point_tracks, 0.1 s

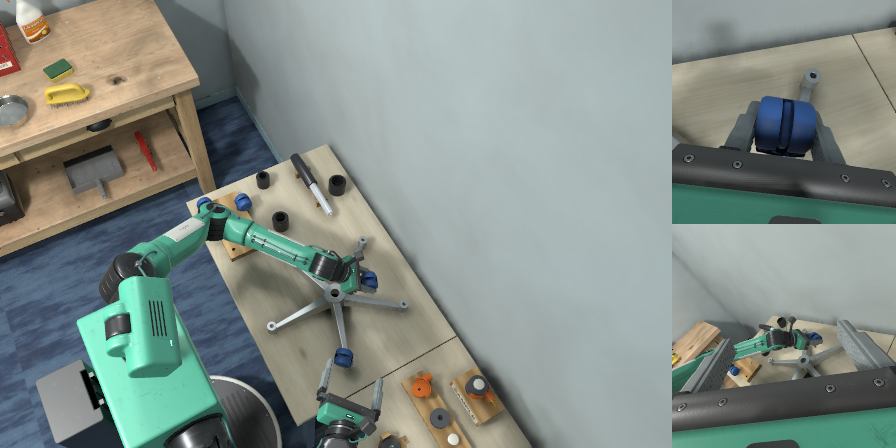R 41 332 1254, 20 -71 68, 89 41 17, 110. L 113 188 1841, 73 30 62, 7 87 -50, 49. Base. Camera 1781, 4 -50 -87
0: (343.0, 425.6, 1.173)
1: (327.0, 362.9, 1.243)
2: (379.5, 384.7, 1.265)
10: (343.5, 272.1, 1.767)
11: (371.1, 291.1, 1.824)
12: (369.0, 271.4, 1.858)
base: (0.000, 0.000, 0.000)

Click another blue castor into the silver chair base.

0: (343.2, 425.8, 1.173)
1: (327.1, 363.0, 1.243)
2: (379.7, 384.9, 1.265)
10: (355.6, 280.0, 1.764)
11: (382.6, 298.0, 1.822)
12: (381.5, 281.8, 1.850)
